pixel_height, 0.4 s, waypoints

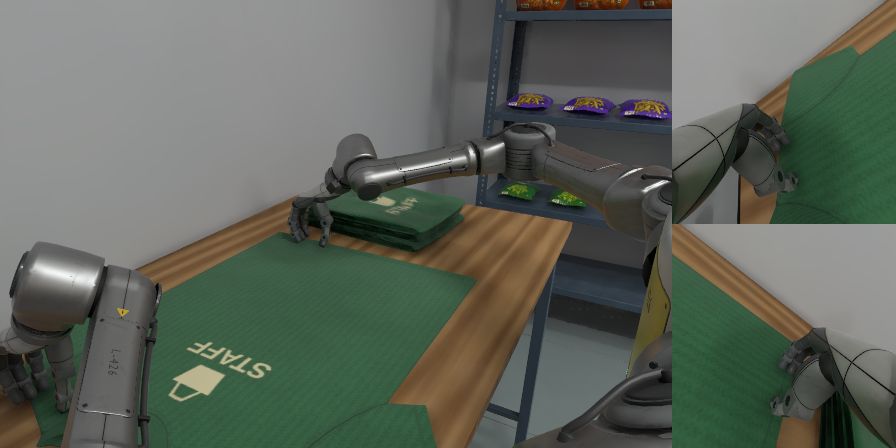R -59 458 1094, -1 100 0, -85 -1 52, 44, tips 14 21 133, 25 80 135, 6 82 135, -11 80 131. L -383 459 561, -1 100 1, 85 1 -52, 44, tips 14 -21 134, 25 -82 135, 6 -82 135, -11 -80 131. Base. Camera 475, 0 36 93, 100 0 0

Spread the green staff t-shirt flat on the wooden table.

R310239014500499500456t504531492i499480496m500488497r500492500 L049395013500500501456t503469493i499520497m500512497r500508500 B500500500
